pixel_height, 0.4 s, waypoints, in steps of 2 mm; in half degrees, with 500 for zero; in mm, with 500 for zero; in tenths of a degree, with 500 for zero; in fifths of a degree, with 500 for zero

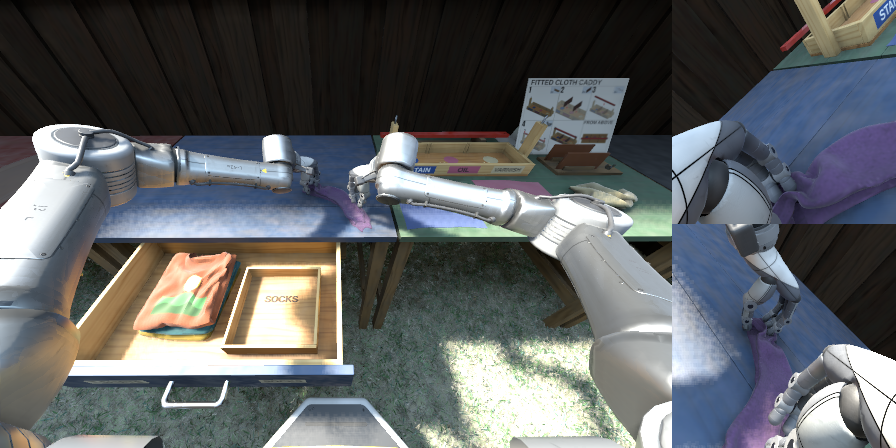R 68 438 533, -1 100 2, -42 -2 91, 10, tips 16 37 134, 25 64 135, 6 64 136, -11 64 131. L -89 477 659, 4 99 9, -36 10 -93, 30, tips 15 -28 135, 25 -73 136, 6 -73 135, -12 -74 131. Base. Head 0 45. Camera 1301, 0 71 70, 100 0 0

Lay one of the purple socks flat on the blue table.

R357200431500500500499t500500500i500500500m500500500r500500500 L310183419500500500503t500503500i500497500m500497500r500497500 B500500500 E499500
